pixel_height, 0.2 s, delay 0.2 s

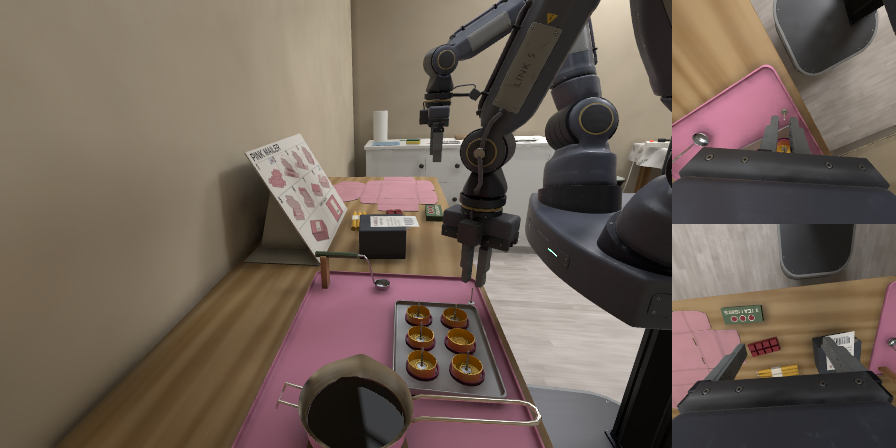R 259 145 905, 0 100 0, -20 0 -98, 110. L 230 304 524, 0 100 0, 70 0 -71, 14. Base. Camera 361, -2 35 94, 100 5 0

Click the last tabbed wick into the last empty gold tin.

R434153216500500500500 L472284043500500500500
